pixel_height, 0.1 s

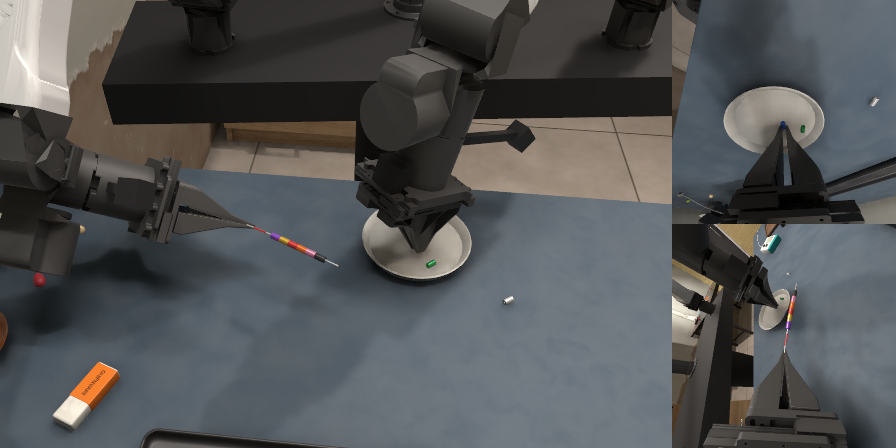R -91 454 467, 85 49 18, -27 71 -65, 0. L 95 508 495, -24 95 -19, 59 -1 -81, 5. Camera 525, 0 70 72, 100 -1 0

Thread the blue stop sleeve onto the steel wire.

R242222071500500500500 L419241017500500500495
